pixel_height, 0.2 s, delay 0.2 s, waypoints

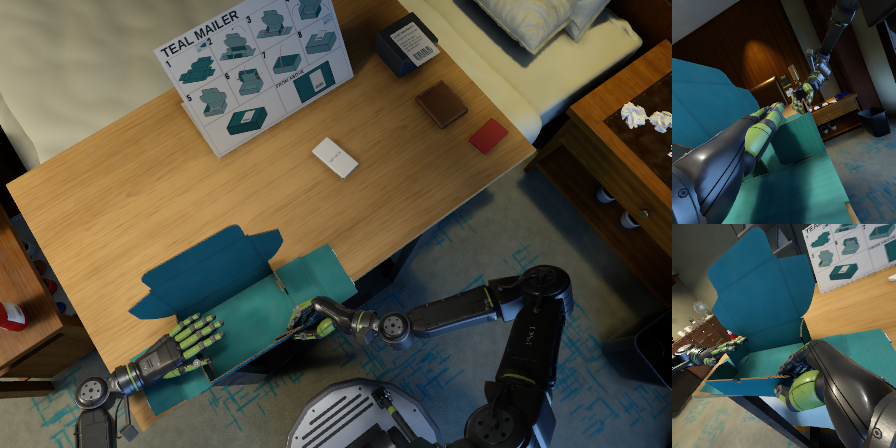R -82 1075 101, -79 44 -42, -47 0 88, 3, tips 16 39 123, 21 57 125, 4 57 125, -12 57 122, -27 55 109. L -283 1113 51, 61 77 19, -59 61 -53, 29, tips 55 -104 74, 27 -143 97, 5 -154 102, -18 -145 98, -40 -123 85. Base. Camera 1125, 0 95 30, 100 -1 0

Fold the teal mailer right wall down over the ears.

R294328049500500500497t500510497i499494498m500497499r500499500l500502500 L206356000505500503500t500500500i500500500m500500500r500500500l500500501 B500501500
